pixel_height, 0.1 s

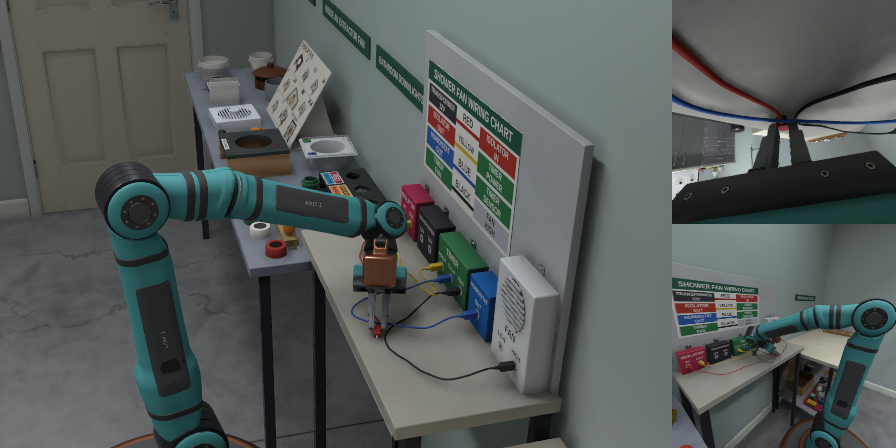R 88 998 1498, -6 67 -74, 100 0 -8, 14. Camera 1019, 0 46 89, 100 0 0

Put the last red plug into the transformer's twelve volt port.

R376322024500500500486
